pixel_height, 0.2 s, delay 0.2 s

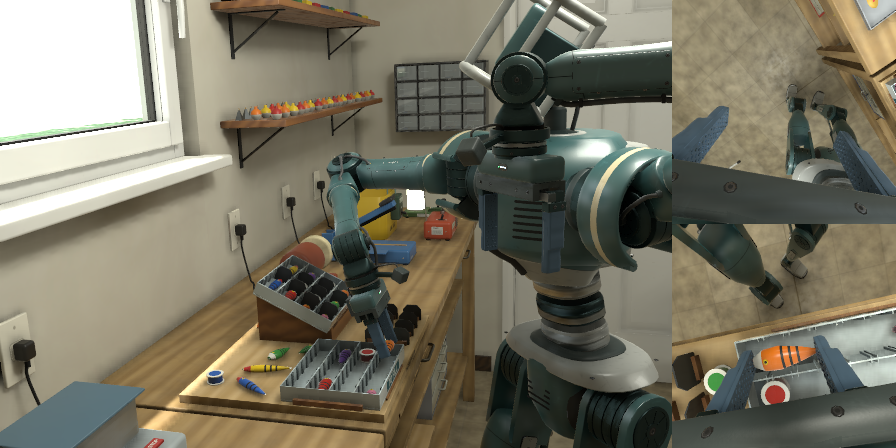R 77 534 1275, 31 95 -9, -28 0 -96, 61. L 215 227 820, 0 100 0, -39 0 92, 110. Base. Camera 603, -1 22 98, 100 5 0

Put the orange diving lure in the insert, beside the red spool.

R386347061500500499490 B500500500
